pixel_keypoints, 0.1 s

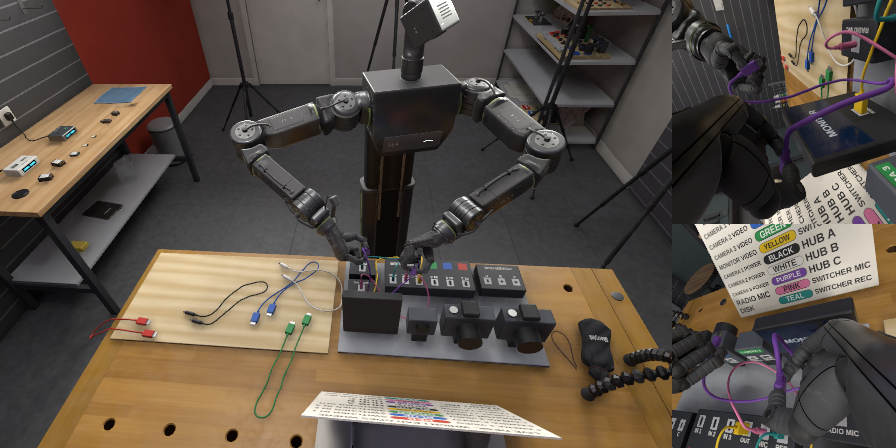R 85 76 973, 92 23 32, -9 91 -40, 3, tips 15 26 91, 15 46 92, 6 37 53, -9 36 47, -18 35 43. L 191 124 925, -25 95 -17, 95 22 -21, 3, tips 15 -27 91, 16 -48 91, 6 -37 53, -9 -36 47, -18 -36 43. Base. Camera 925, -4 -73 -68

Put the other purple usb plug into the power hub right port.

R483539527525548522525556526t501512495i503487492m500500500r500500500l501499501 L584531558580598560574596558t500488494i503511493r500500500l500500500 B500500500
